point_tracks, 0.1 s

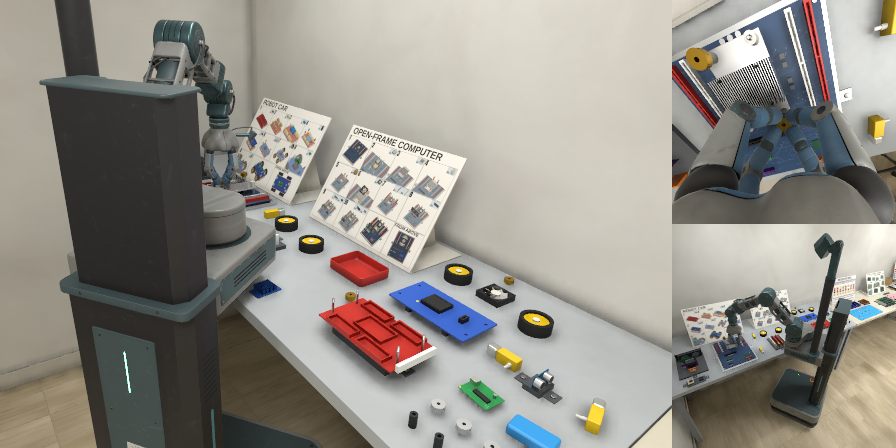R -352 -140 1531, -5 92 38, -48 32 -82, 14, tips 0 -16 156, 16 0 156, 0 17 156, -18 0 156. Base. Camera 558, 5 -92 -39
0: (219.1, 139.1, 1.485)
1: (224.3, 176.2, 1.545)
2: (216.9, 178.9, 1.517)
3: (0.000, -0.016, 0.156)
4: (0.016, 0.000, 0.156)
5: (0.000, 0.017, 0.156)
6: (-0.018, 0.000, 0.156)
base: (0.000, 0.000, 0.000)

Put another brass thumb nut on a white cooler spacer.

0: (219.1, 140.1, 1.486)
1: (222.8, 177.7, 1.540)
2: (218.4, 179.3, 1.524)
3: (0.000, -0.002, 0.148)
4: (-0.008, 0.001, 0.141)
5: (-0.002, -0.007, 0.141)
6: (0.007, 0.001, 0.142)
